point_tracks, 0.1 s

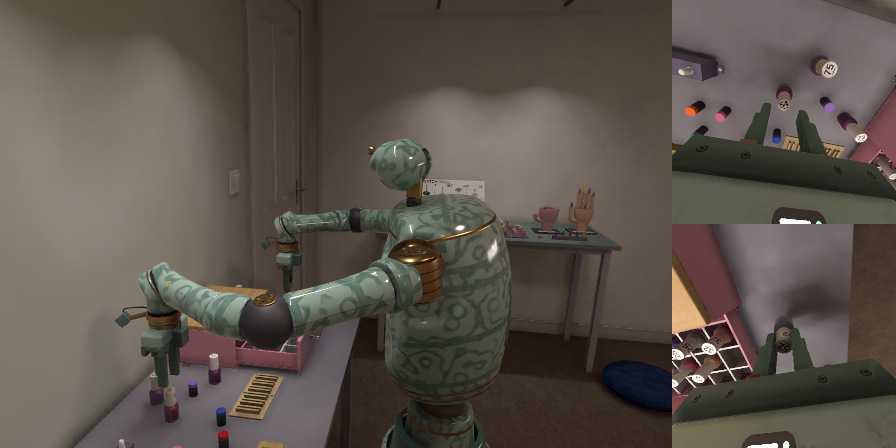R -162 207 1512, -3 97 23, 17 -22 96, 20. L -361 327 972, -1 97 23, 17 -22 96, 37. Base. Camera 661, 1 -97 -23
0: (286.8, 250.2, 1.485)
1: (285.2, 286.5, 1.493)
2: (288.4, 282.4, 1.531)
10: (163.9, 323.0, 0.945)
11: (174.7, 367.3, 0.999)
12: (160.9, 381.6, 0.945)
base: (0.000, 0.000, 0.000)

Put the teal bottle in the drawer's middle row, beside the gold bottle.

0: (287.6, 240.4, 1.450)
1: (286.9, 276.7, 1.468)
2: (288.5, 274.6, 1.487)
10: (163.9, 323.1, 0.945)
11: (174.6, 367.4, 0.999)
12: (160.9, 381.7, 0.945)
